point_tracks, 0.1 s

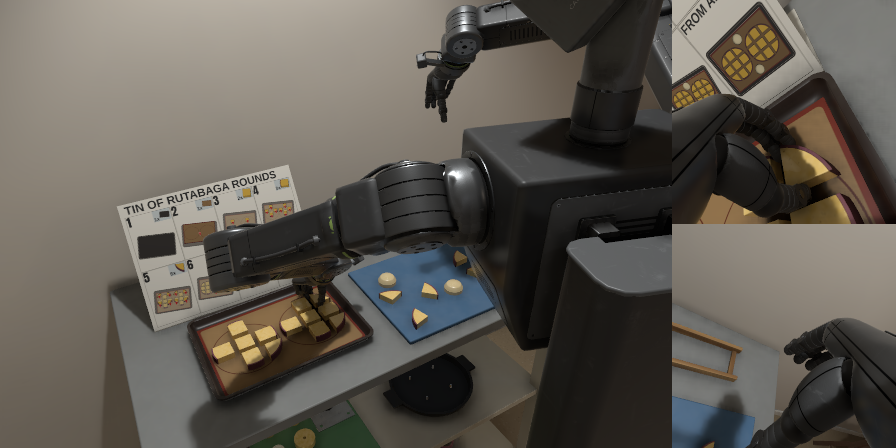R 218 -245 1069, 6 86 51, -13 -50 85, 81, tips 13 -10 103, 18 89 104, 3 90 105, -11 90 102, -24 88 86. L -51 179 1186, 5 86 52, 64 37 -68, 30, tips 12 -19 104, 20 -63 105, 6 -58 104, -8 -36 47, -18 -35 43. Base. Camera 781, -6 -86 -51
0: (438.3, 52.3, 1.008)
1: (443.1, 117.0, 1.026)
2: (428.7, 102.8, 1.112)
3: (0.013, -0.010, 0.103)
4: (0.018, 0.089, 0.104)
5: (0.003, 0.090, 0.105)
6: (-0.011, 0.090, 0.102)
7: (-0.024, 0.088, 0.086)
10: (309.6, 256.6, 1.125)
11: (320.0, 302.5, 1.170)
12: (307.5, 292.8, 1.203)
13: (0.012, -0.019, 0.104)
14: (0.020, -0.063, 0.105)
15: (0.006, -0.058, 0.104)
16: (-0.008, -0.036, 0.047)
17: (-0.018, -0.035, 0.043)
base: (0.000, 0.000, 0.000)

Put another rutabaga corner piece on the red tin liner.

0: (438.4, 52.3, 1.008)
1: (443.0, 117.1, 1.026)
2: (428.7, 102.8, 1.112)
10: (309.5, 255.9, 1.124)
11: (320.2, 302.1, 1.168)
12: (307.1, 292.0, 1.203)
13: (0.013, -0.018, 0.104)
14: (0.020, -0.064, 0.105)
15: (0.006, -0.060, 0.104)
